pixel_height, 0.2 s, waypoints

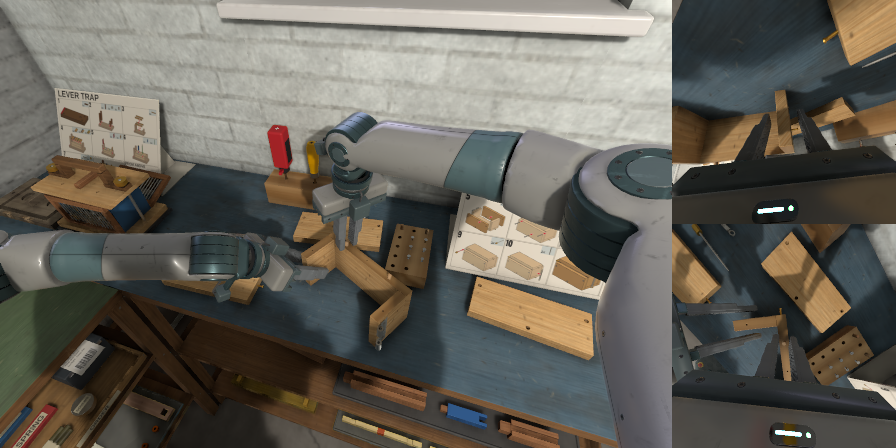R 1 525 478, -6 99 12, 89 0 46, 19. L -74 587 464, 53 71 47, -67 0 74, 50. Base. Camera 636, -3 70 71, 100 4 0

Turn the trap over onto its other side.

R345240111500500500500 L315264043500500500500 B500500500
